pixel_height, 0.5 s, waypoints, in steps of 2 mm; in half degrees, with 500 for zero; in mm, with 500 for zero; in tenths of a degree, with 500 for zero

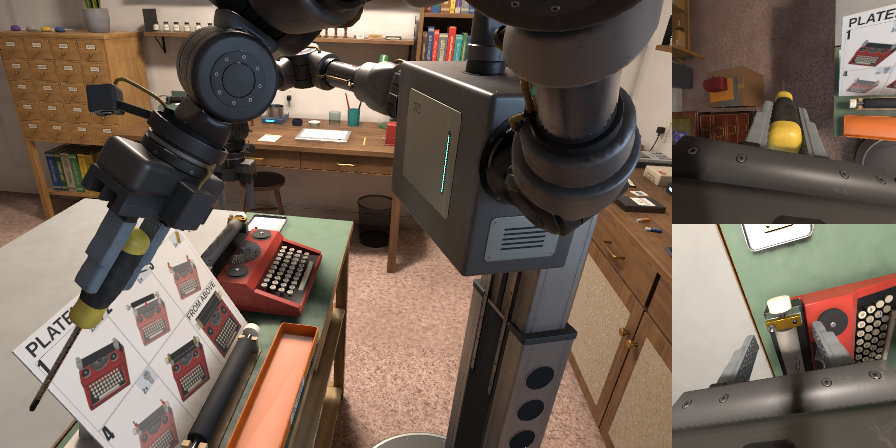R -266 506 1170, 0 100 0, 99 0 -15, 68. L -200 226 352, -52 82 -26, 33 47 82, 29. Base. Camera 1472, 1 44 90, 100 -2 0

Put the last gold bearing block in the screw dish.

R236215461500500500500 L108274623500500500471 B500500500
